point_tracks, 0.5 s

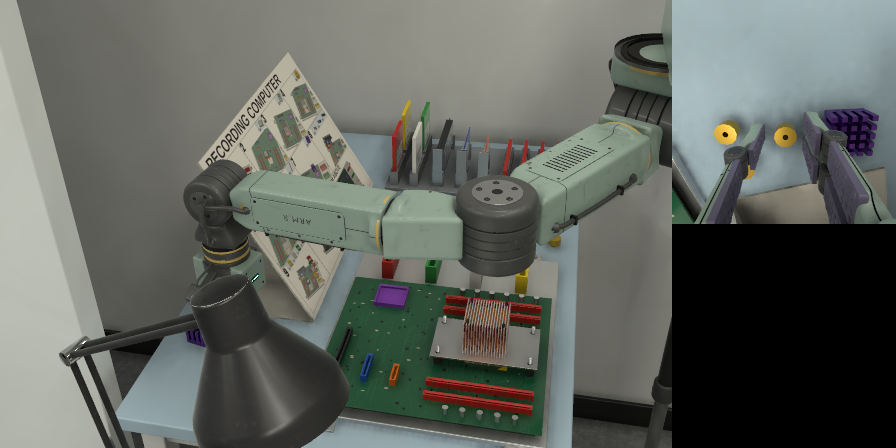R -141 165 1216, 5 84 54, -87 -23 44, 40. Base. Camera 809, -5 -84 -54
0: (228.8, 269.6, 1.151)
1: (255.8, 341.8, 1.203)
2: (222.4, 330.0, 1.229)
base: (0.000, 0.000, 0.000)

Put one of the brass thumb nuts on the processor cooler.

0: (228.9, 269.6, 1.151)
1: (248.1, 339.1, 1.209)
2: (229.9, 332.7, 1.224)
